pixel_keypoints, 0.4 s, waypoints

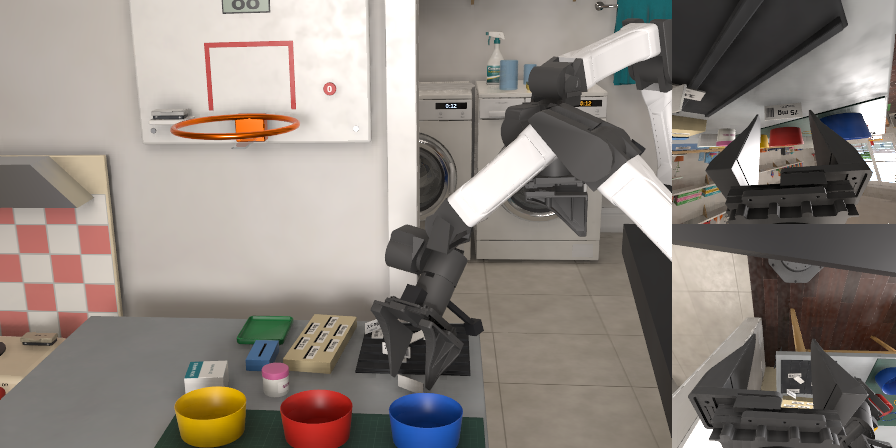R 420 -1 1450, 7 96 28, -21 29 -93, 75. L 118 234 1301, -44 86 -26, 72 16 -68, 66. Camera 603, -3 -96 -27

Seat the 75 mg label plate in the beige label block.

L607622500594734504557715497
